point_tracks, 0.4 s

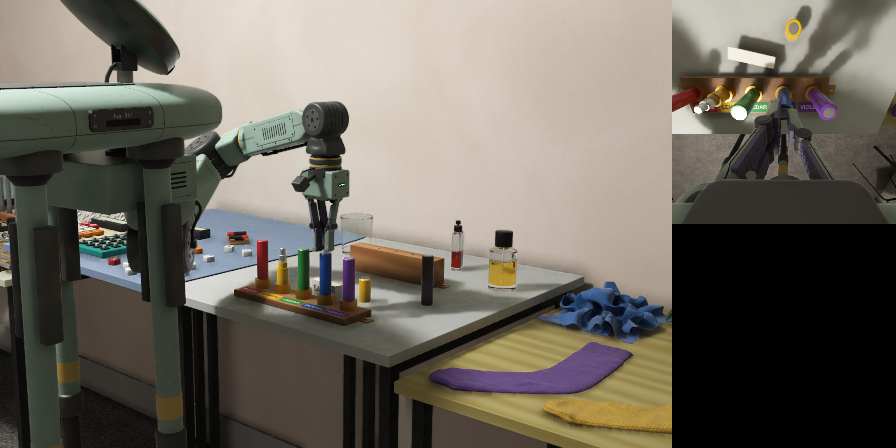R -21 37 1726, 0 98 19, 74 13 -65, 7. Base. Camera 512, 0 -98 -19
0: (324.6, 182.0, 1.703)
1: (319.6, 240.4, 1.735)
2: (329.7, 242.4, 1.717)
base: (0.000, 0.000, 0.000)

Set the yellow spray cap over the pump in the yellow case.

0: (334.7, 176.2, 1.718)
1: (323.4, 233.1, 1.761)
2: (346.0, 237.3, 1.721)
